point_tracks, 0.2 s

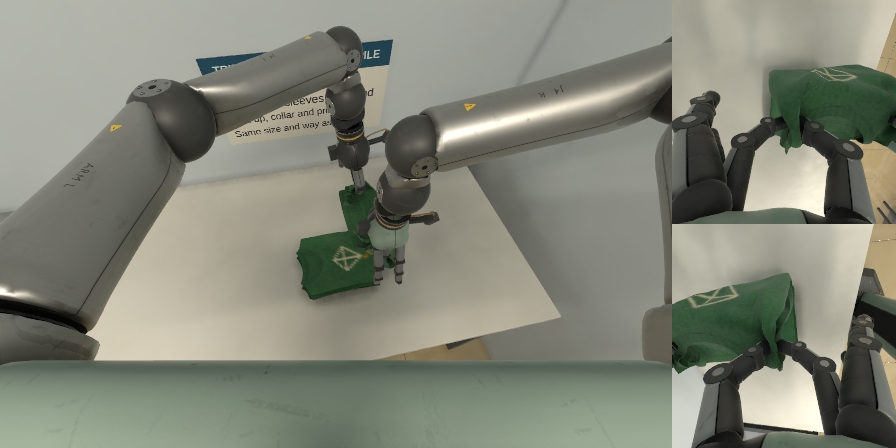R 95 47 614, -2 42 91, 21 89 -41, 1, tips 0 -22 144, 23 83 143, 0 -3 144, -23 78 145. L 54 -103 702, 16 57 80, 20 78 -60, 2, tips 0 20 144, 23 -78 145, 0 1 144, -23 -87 141. Base. Head 0 57. Camera 845, 0 -54 -84
0: (387.3, 221.2, 0.505)
1: (375.8, 239.8, 0.618)
2: (378.4, 248.5, 0.609)
3: (0.000, -0.022, 0.144)
4: (0.023, 0.083, 0.143)
5: (0.000, -0.003, 0.144)
6: (-0.023, 0.078, 0.145)
10: (351.0, 145.4, 0.606)
11: (357.2, 185.8, 0.696)
12: (355.1, 180.0, 0.709)
13: (0.000, 0.020, 0.144)
14: (0.023, -0.078, 0.145)
15: (0.000, 0.001, 0.144)
16: (-0.023, -0.087, 0.141)
base: (0.000, 0.000, 0.000)
head: (-0.001, 1.000)

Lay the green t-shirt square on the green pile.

0: (387.6, 220.9, 0.506)
1: (376.2, 239.8, 0.618)
2: (378.6, 248.0, 0.610)
3: (0.000, 0.005, 0.131)
4: (0.023, 0.088, 0.140)
5: (0.000, -0.035, 0.117)
10: (351.4, 145.2, 0.606)
11: (357.4, 185.5, 0.697)
12: (355.5, 180.1, 0.709)
13: (0.000, -0.006, 0.131)
14: (0.023, -0.079, 0.145)
15: (0.000, 0.035, 0.117)
16: (-0.023, -0.089, 0.141)
